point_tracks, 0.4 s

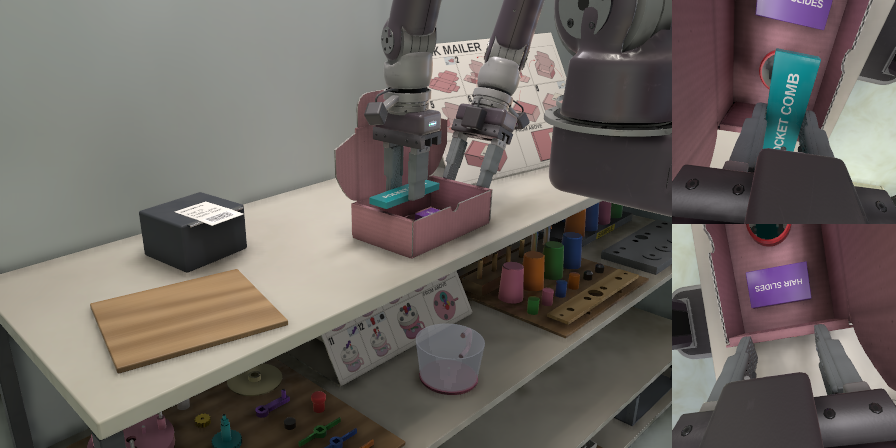R 229 -82 1136, -30 95 3, -70 -24 67, 60. L 107 -56 1009, 2 93 36, 69 25 -68, 35. Base. Camera 404, -3 -93 -36
0: (487.2, 110.3, 1.132)
1: (485.7, 180.7, 1.109)
2: (447.4, 171.8, 1.163)
10: (406.0, 109.9, 0.966)
11: (418.0, 190.7, 0.990)
12: (391.0, 183.3, 1.028)
base: (0.000, 0.000, 0.000)

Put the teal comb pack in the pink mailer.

0: (487.0, 113.9, 1.132)
1: (485.8, 184.6, 1.111)
2: (447.6, 175.5, 1.165)
10: (427.9, 132.3, 1.021)
11: (438.9, 208.1, 1.047)
12: (413.4, 200.7, 1.083)
